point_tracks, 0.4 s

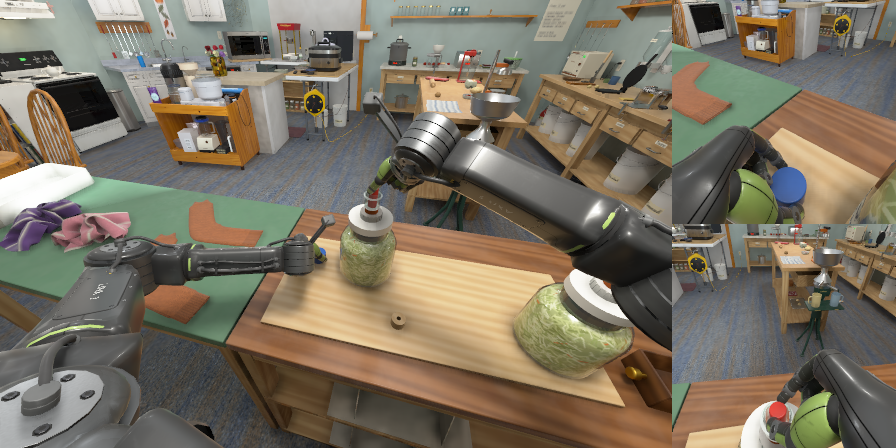R 89 -83 538, -44 42 80, 63 -49 60, 8, tips 16 30 124, 16 62 125, 7 45 62, -10 43 56, -22 42 51. L -53 87 721, 43 40 81, 65 48 -59, 24, tips 15 -20 125, 15 -75 126, 7 -44 74, -10 -40 66, -21 -39 59. Base. Camera 558, 0 -78 -63
0: (412.9, 149.7, 0.443)
1: (372.0, 188.2, 0.530)
2: (378.8, 183.1, 0.547)
3: (0.016, 0.030, 0.124)
4: (0.016, 0.062, 0.125)
5: (0.007, 0.045, 0.062)
6: (-0.010, 0.043, 0.056)
7: (-0.022, 0.042, 0.051)
10: (294.1, 238.0, 0.625)
11: (321.7, 256.3, 0.709)
12: (312.7, 248.3, 0.734)
13: (0.015, -0.020, 0.125)
14: (0.015, -0.075, 0.126)
15: (0.007, -0.044, 0.074)
16: (-0.010, -0.040, 0.066)
17: (-0.021, -0.039, 0.059)
base: (0.000, 0.000, 0.000)

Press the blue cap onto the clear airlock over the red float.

0: (412.7, 150.2, 0.443)
1: (370.0, 190.0, 0.526)
2: (380.4, 182.1, 0.552)
3: (0.015, 0.020, 0.124)
4: (0.016, 0.073, 0.126)
5: (0.007, 0.044, 0.066)
6: (-0.010, 0.042, 0.060)
7: (-0.022, 0.041, 0.054)
10: (294.1, 237.9, 0.625)
11: (319.9, 254.8, 0.713)
12: (314.3, 249.7, 0.730)
13: (0.017, -0.034, 0.121)
14: (0.017, -0.060, 0.122)
15: (0.007, -0.044, 0.071)
16: (-0.010, -0.040, 0.063)
17: (-0.021, -0.039, 0.056)
